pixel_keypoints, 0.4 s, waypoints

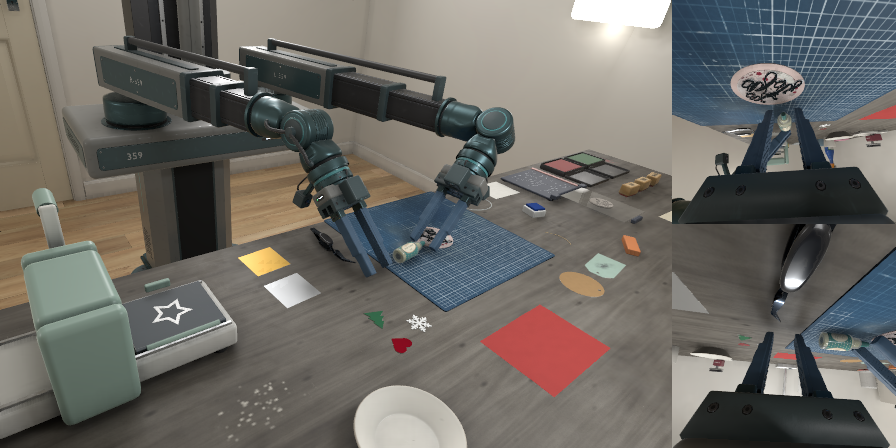R 63 62 673, 46 89 -7, 68 -30 67, 30. L 157 26 757, -56 82 -13, 71 40 -58, 30. Camera 1154, 9 -87 -48

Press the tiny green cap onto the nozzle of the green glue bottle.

R504449495529560495549543496 L624432495600525495577507495
